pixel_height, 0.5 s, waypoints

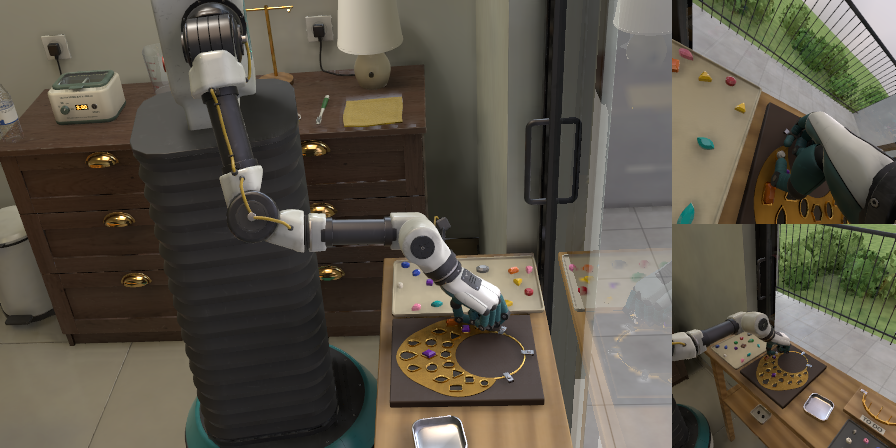R 167 1064 1245, -1 100 0, 95 1 -32, 10, tips 18 29 107, 18 65 108, 7 44 73, -10 40 65, -21 39 58. Base. Camera 1086, -6 54 84, 99 10 0

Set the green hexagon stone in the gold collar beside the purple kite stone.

R453284030500438500501t500500500i500501500m500500500r500500501l500500502 B500500500
